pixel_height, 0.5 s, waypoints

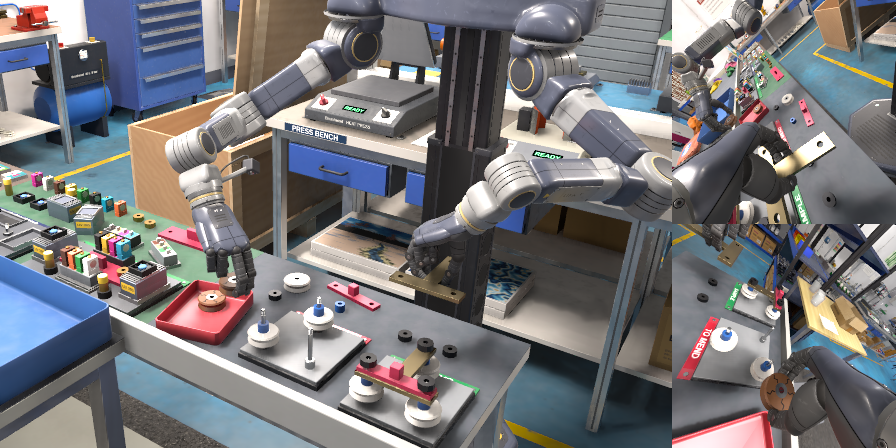R -160 619 1065, 0 100 -1, 57 -1 -82, 46, tips 14 15 124, 24 77 125, 6 75 125, -10 42 56, -22 41 51. L 189 595 1062, 0 100 0, 84 0 -54, 22, tips 15 -28 124, 24 -65 125, 6 -66 125, -10 -43 56, -22 -42 51. Base. Camera 746, 1 43 90, 100 -3 0

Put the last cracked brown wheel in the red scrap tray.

R197285088500476500485t502520496i499489498m500490497r499501499l500501500 L435275151500500500485t502477493i498510497m500511496r500501500l500500500 B500500500
